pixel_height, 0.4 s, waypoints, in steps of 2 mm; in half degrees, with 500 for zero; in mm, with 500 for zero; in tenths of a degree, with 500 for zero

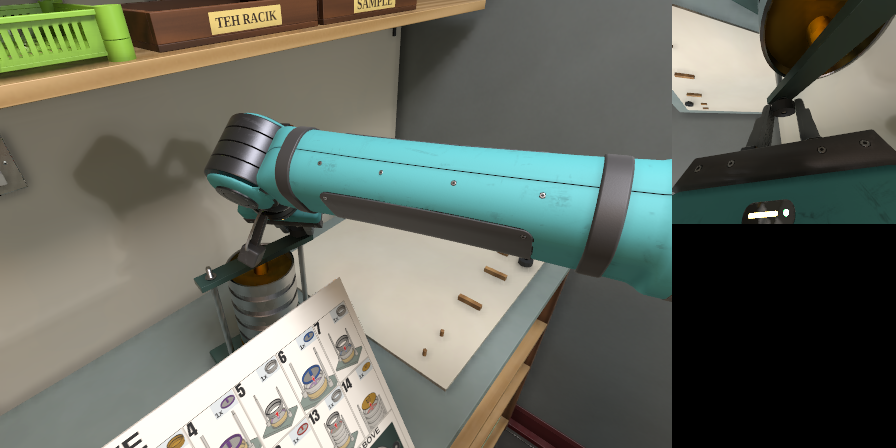R -74 352 520, 9 79 61, -99 0 16, 30. Base. Camera 1407, -2 56 83, 100 3 0

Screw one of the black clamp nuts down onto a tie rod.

R295225527500603500491 B500500500
